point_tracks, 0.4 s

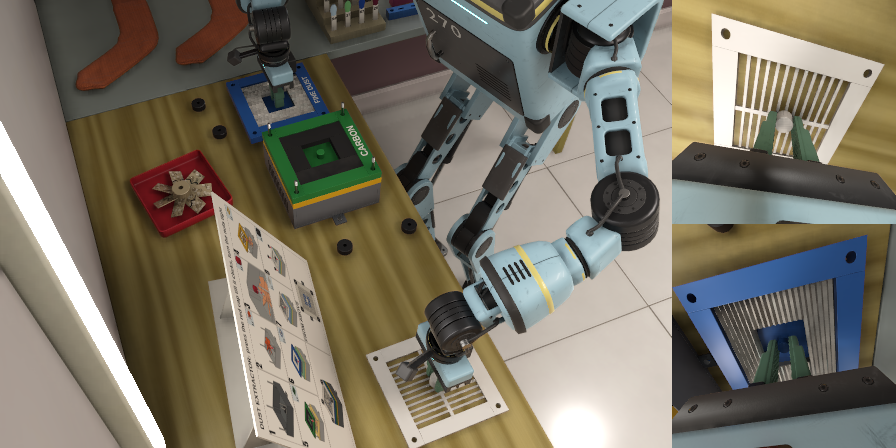R -133 -285 1698, 0 59 81, -38 -75 54, 15. L 177 270 1313, -1 58 81, -39 -75 54, 22. Base. Camera 1240, 0 -59 -81
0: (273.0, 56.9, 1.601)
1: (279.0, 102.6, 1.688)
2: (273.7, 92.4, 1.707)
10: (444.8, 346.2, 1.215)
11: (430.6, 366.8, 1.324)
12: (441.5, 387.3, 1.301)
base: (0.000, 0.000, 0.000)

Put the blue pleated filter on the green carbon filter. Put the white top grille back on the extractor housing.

0: (273.5, 28.7, 1.519)
1: (278.5, 75.9, 1.611)
2: (275.4, 70.0, 1.622)
10: (444.8, 346.1, 1.215)
11: (433.5, 372.0, 1.318)
12: (438.7, 381.8, 1.307)
